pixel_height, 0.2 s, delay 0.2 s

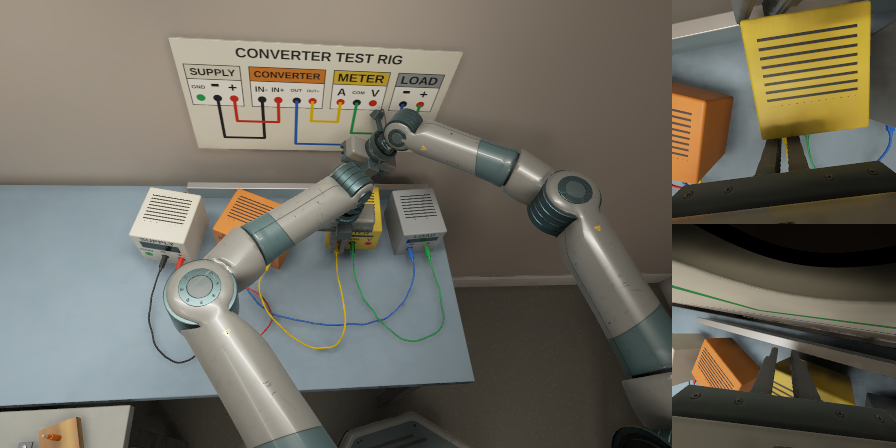R 83 848 629, -48 87 6, 87 48 8, 23. L 94 888 465, 0 100 1, 100 0 3, 10. Base. Camera 931, 9 85 51, 99 -10 0

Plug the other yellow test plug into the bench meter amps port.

R333182083500500500500 L336247043499500499513 B500500500
